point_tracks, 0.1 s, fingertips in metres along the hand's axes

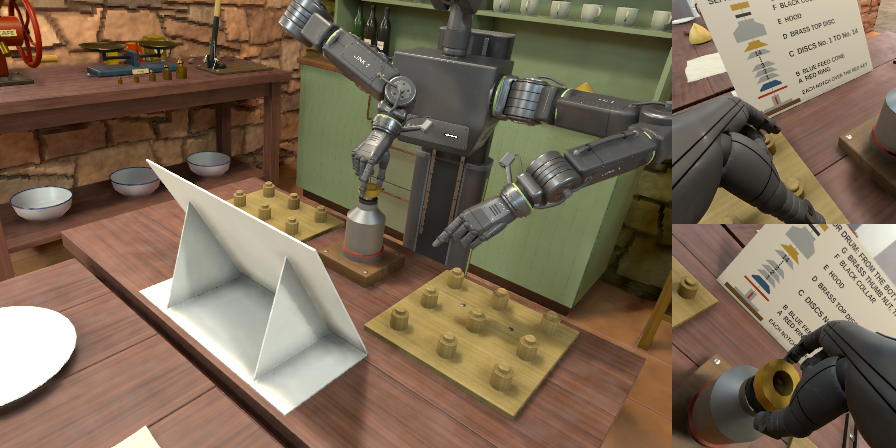R 74 -77 1057, -8 89 45, -60 32 -73, 32, tips 13 10 105, 14 71 106, 5 38 53, -8 36 47, -19 35 43. L 224 24 945, -39 54 75, 79 -22 57, 59, tips 13 9 104, 12 -88 104, 5 -37 62, -8 -34 55, -18 -33 50. Base. Camera 1346, 8 -89 -45
0: (376.6, 131.2, 1.003)
1: (376.9, 183.2, 1.076)
2: (363.2, 189.8, 1.038)
3 thumb: (0.013, 0.010, 0.105)
4 index: (0.014, 0.071, 0.106)
5 middle: (0.005, 0.038, 0.053)
6 ring: (-0.008, 0.036, 0.047)
7 little: (-0.019, 0.035, 0.043)
10: (493.2, 199.1, 0.856)
11: (466.8, 230.9, 0.968)
12: (439.4, 240.5, 0.923)
13 thumb: (0.013, 0.009, 0.104)
14 index: (0.012, -0.088, 0.104)
15 middle: (0.005, -0.037, 0.062)
16 ring: (-0.008, -0.034, 0.055)
17 little: (-0.018, -0.033, 0.050)
base: (0.000, 0.000, 0.000)

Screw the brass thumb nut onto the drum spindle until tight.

0: (378.0, 129.1, 1.016)
1: (379.7, 179.7, 1.095)
2: (363.1, 187.9, 1.046)
3 thumb: (0.013, -0.001, 0.105)
4 index: (0.013, 0.082, 0.105)
5 middle: (0.005, 0.037, 0.058)
6 ring: (-0.008, 0.034, 0.051)
7 little: (-0.019, 0.035, 0.046)
10: (493.3, 198.8, 0.856)
11: (466.9, 230.7, 0.968)
12: (439.6, 240.2, 0.923)
17 little: (-0.017, -0.033, 0.049)
